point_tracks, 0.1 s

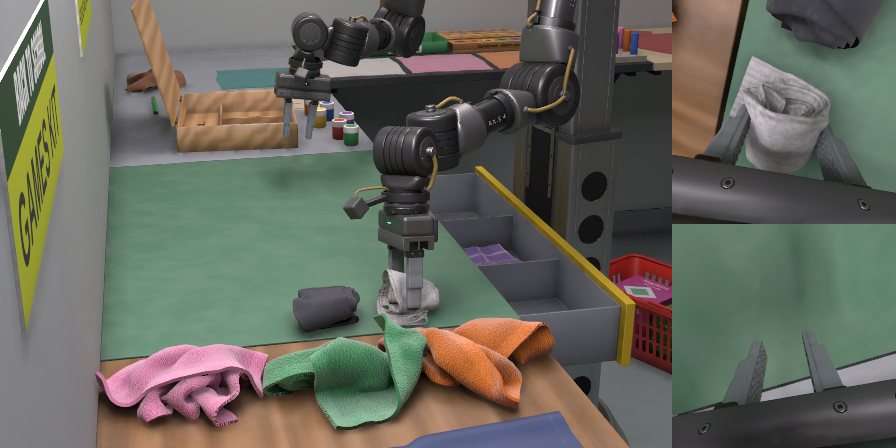R -79 -191 2149, -12 94 31, -98 -6 -21, 36. L 100 103 1506, 0 99 13, -28 -12 95, 59. Base. Camera 1437, -1 -94 -34
0: (303.3, 73.8, 2.111)
1: (310.0, 131.9, 2.155)
2: (283.4, 129.8, 2.143)
10: (404.5, 211.9, 1.490)
11: (394.8, 288.9, 1.543)
12: (413.7, 299.1, 1.468)
base: (0.000, 0.000, 0.000)

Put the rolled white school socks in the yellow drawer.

0: (303.3, 73.8, 2.111)
1: (309.9, 131.9, 2.155)
2: (283.4, 129.8, 2.143)
10: (404.4, 212.6, 1.491)
11: (395.7, 290.2, 1.540)
12: (412.7, 299.3, 1.472)
